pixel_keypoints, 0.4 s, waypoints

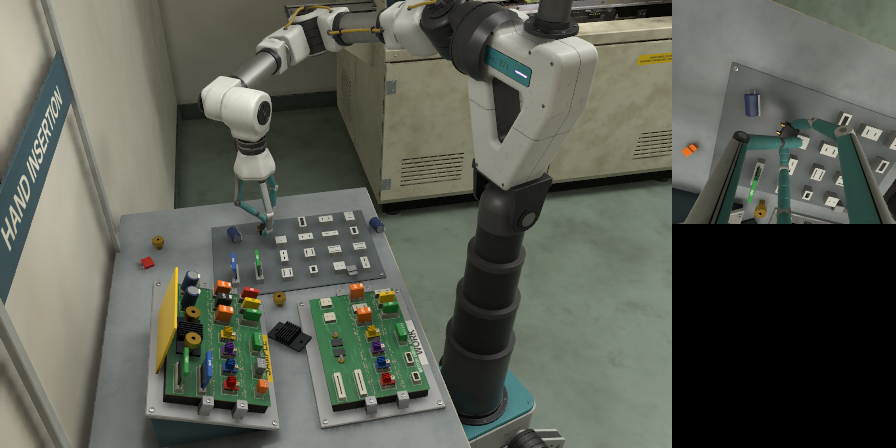R -167 7 1383, 1 79 61, 100 0 -2, 29, tips 0 24 184, 17 10 200, -17 10 200. Base. Camera 892, -1 -79 -61

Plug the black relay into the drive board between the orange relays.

R416443491413513486427506497t500500500i489499497m511498497 B500500500
